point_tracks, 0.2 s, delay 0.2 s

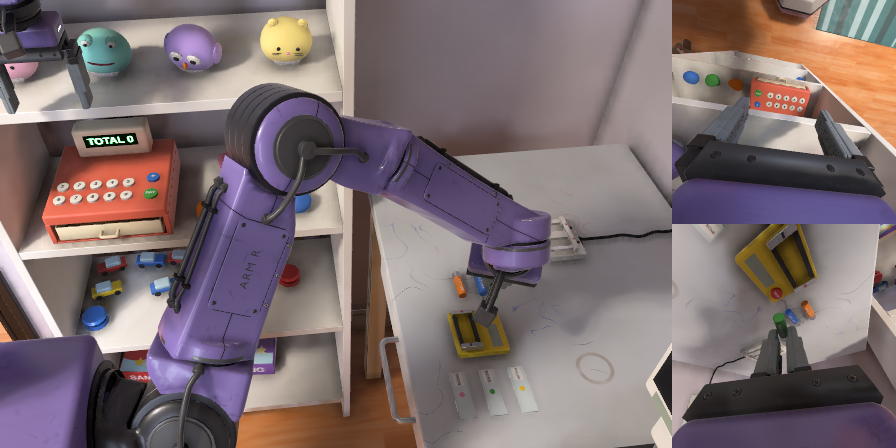R 244 81 956, 12 31 94, -97 -18 19, 13. L -413 -179 903, 1 71 71, -99 8 -7, 94. Camera 1586, -1 -71 -71
0: (505.8, 255.4, 0.842)
1: (506.4, 278.1, 0.953)
2: (484.4, 273.8, 0.959)
10: (17.1, 20.5, 0.818)
11: (6.9, 101.1, 0.899)
12: (88.2, 95.7, 0.907)

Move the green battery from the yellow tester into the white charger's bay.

0: (522.3, 213.0, 0.898)
1: (536.2, 248.2, 0.993)
2: (526.0, 241.2, 1.004)
10: (17.3, 20.5, 0.818)
11: (7.1, 101.1, 0.899)
12: (88.4, 95.8, 0.907)
